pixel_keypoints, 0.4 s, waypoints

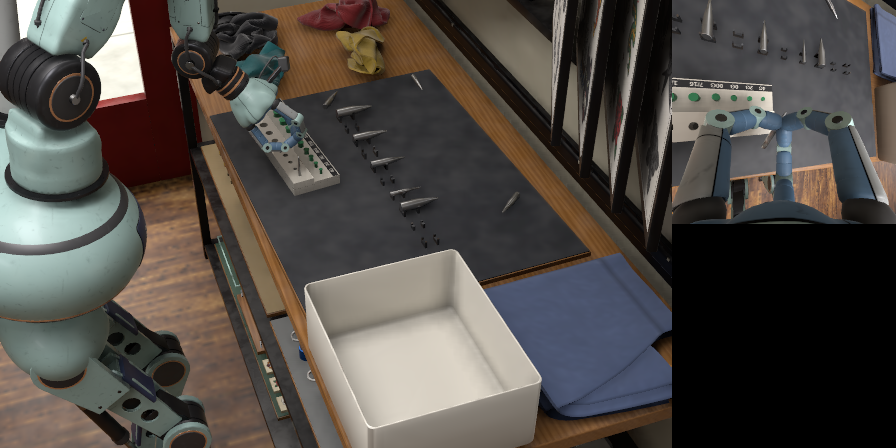R -69 -156 1853, 71 59 39, -5 59 -80, 0, tips 0 -11 132, 5 2 133, -5 3 132. Base. Camera 1151, -3 -78 -62

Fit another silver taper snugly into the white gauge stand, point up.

R399325519456367504453378500t500514489i479489479m520489480 B500500500
